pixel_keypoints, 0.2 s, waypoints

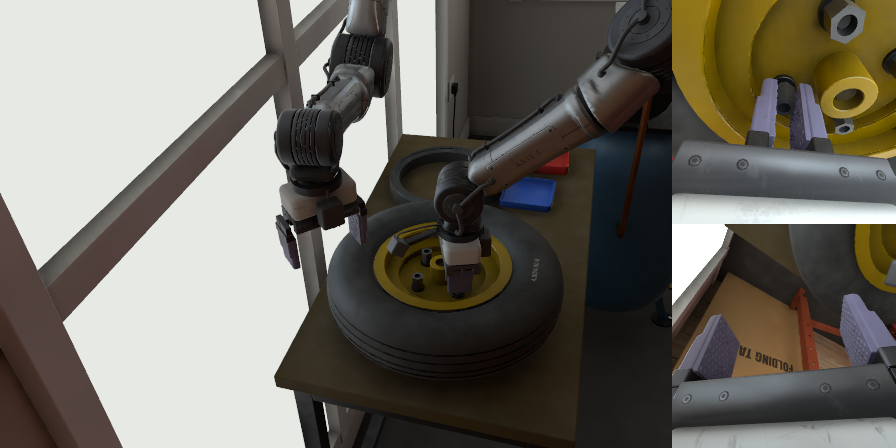R -16 28 939, 10 80 59, 90 -32 29, 94. L 202 92 1071, 10 80 59, 1 -59 81, 16. Camera 837, -10 -80 -59

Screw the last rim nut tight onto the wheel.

R479422500452547500523508500 L621493500619575494621587506
